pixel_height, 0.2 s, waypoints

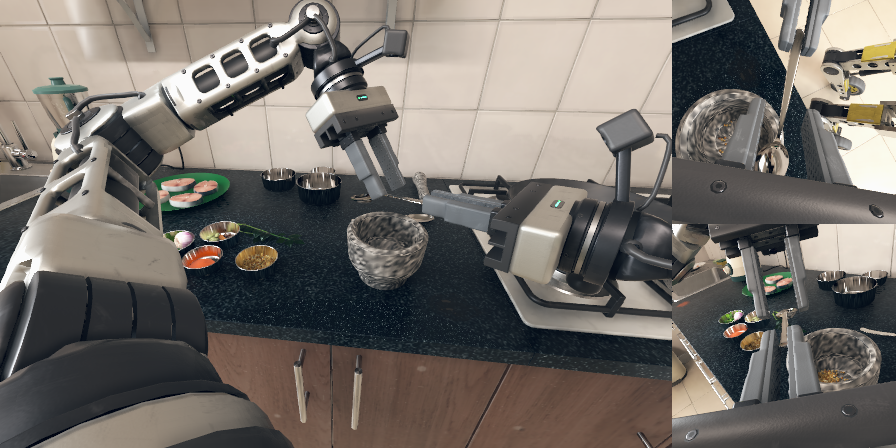R 116 146 289, -70 11 70, 71 0 71, 8. L 65 144 340, 43 79 -44, -71 0 -71, 32. Camera 337, 0 51 86, 100 0 0

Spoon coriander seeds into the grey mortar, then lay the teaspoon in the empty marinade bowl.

R437202191500500500492 L388190184500499500500
